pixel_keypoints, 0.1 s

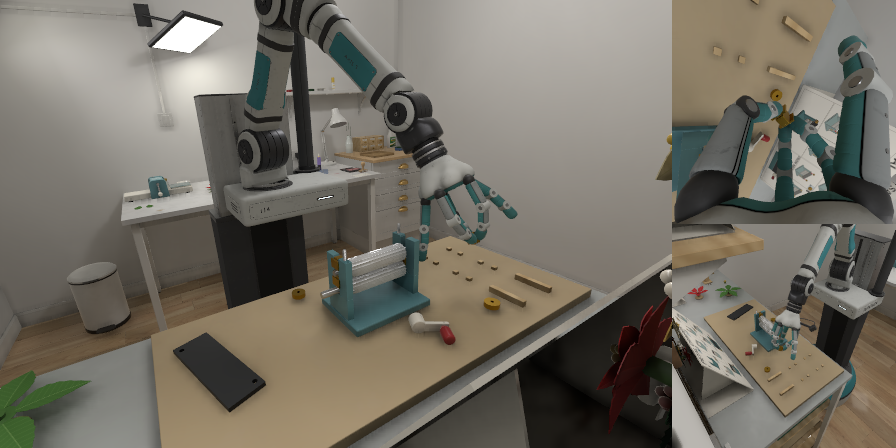R 245 19 603, 45 89 -6, -8 -3 -100, 15, tips 0 -17 146, 90 -29 145, 7 12 146, -8 13 146, -94 -31 143. Base. Camera 373, -6 -94 -34

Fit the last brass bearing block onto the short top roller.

R588416491614507488612510515t500518489i499500501m497486493r502487493l495499496 B500500500
